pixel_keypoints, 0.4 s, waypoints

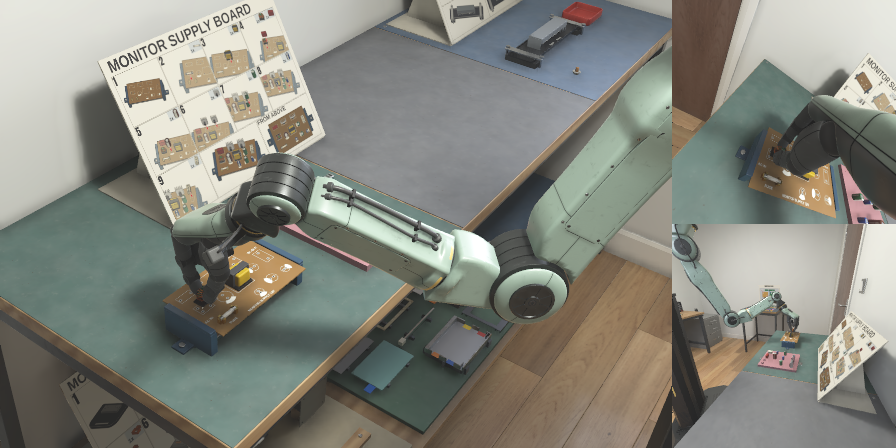R -187 91 1206, -8 79 61, -73 -46 50, 0, tips 20 44 148, 22 69 150, 8 54 76, -13 52 67. Camera 876, 6 -80 -59

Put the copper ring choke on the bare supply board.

R368497502373601501363591501t502511497i502489496m500500500r500500500
